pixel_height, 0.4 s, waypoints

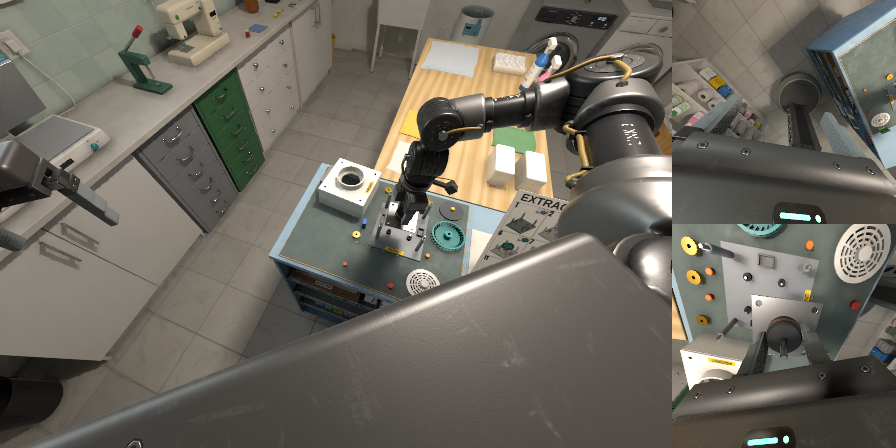R 197 580 399, 0 100 -1, 3 -1 -100, 45. L -386 290 175, 0 100 0, 94 0 34, 110. Base. Head -20 58. Camera 743, 0 85 53, 100 0 0

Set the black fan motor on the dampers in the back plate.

R406212111501504500490 L060227453 B500500500 E501500
